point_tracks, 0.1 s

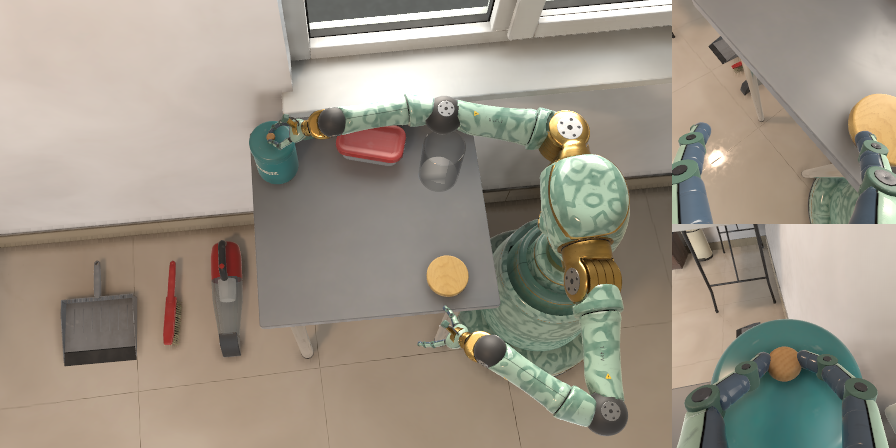R -153 -207 1855, -84 13 52, 6 -94 33, 13, tips 0 -12 96, 0 12 96. L 217 228 1741, -58 -19 80, 59 -77 25, 83, tips 0 50 96, 0 -49 97. Camera 1839, -3 -34 -94
0: (312.6, 125.8, 1.793)
1: (269.9, 141.9, 1.850)
2: (271.2, 129.1, 1.861)
3: (0.000, -0.012, 0.096)
4: (0.000, 0.012, 0.096)
10: (471.2, 342.2, 1.645)
11: (445.7, 307.0, 1.753)
12: (419.5, 344.1, 1.728)
13: (0.000, 0.050, 0.096)
14: (0.000, -0.049, 0.097)

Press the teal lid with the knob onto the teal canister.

0: (312.8, 126.9, 1.797)
1: (270.5, 140.3, 1.856)
2: (271.2, 132.7, 1.863)
3: (0.000, 0.007, 0.085)
4: (0.000, -0.017, 0.078)
